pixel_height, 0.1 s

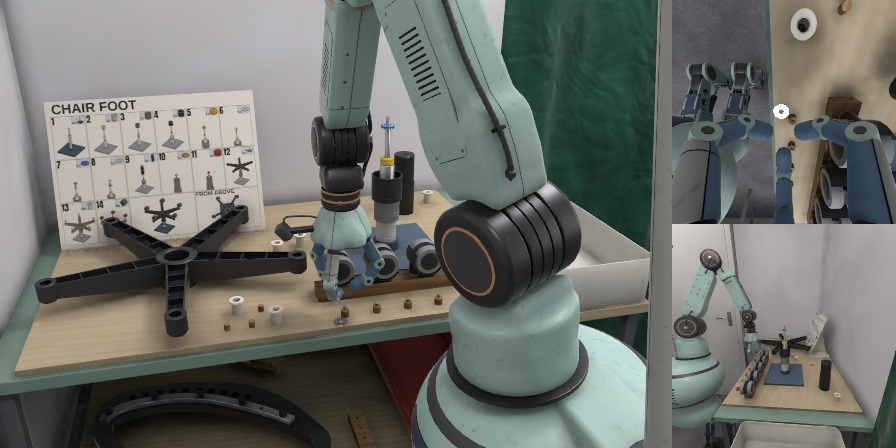R 2 511 899, 0 100 0, 30 0 96, 27, tips 0 -22 132, 18 11 132, -19 11 132. Base. Camera 581, -1 40 92, 100 2 0

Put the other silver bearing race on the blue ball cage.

R340294063500510500501t500500500i500500500m500500501 B500500500
